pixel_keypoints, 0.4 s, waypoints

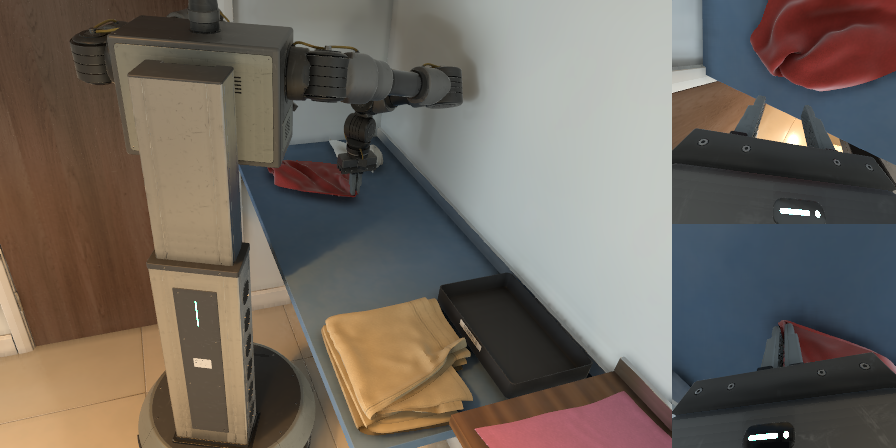R 58 -106 1734, -5 83 55, -94 14 -31, 4. L -219 -244 1787, -15 66 74, 42 72 -56, 51. Base. Camera 924, 5 -83 -56

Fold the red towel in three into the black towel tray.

R521397497520448496516448498 L434340497436395498428374497 B419506408
